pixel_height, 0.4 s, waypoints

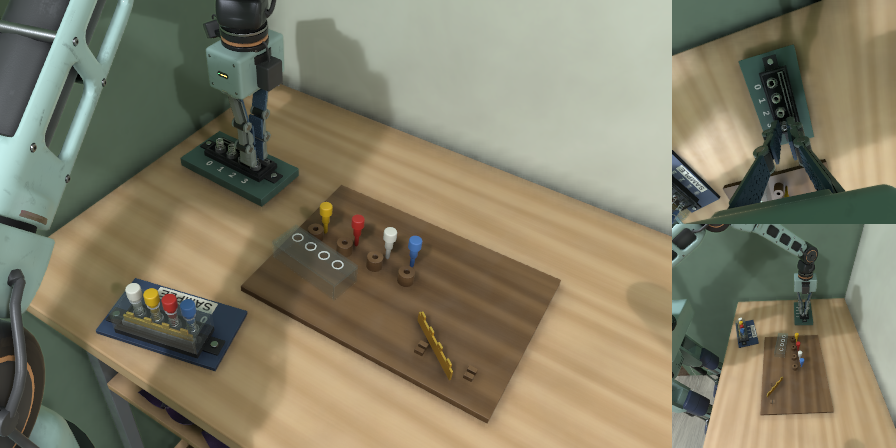R -108 614 803, 0 100 0, 57 0 82, 12. Base. Camera 676, 2 69 72, 100 -3 0

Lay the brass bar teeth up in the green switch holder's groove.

R252149061500500499563 B499499500
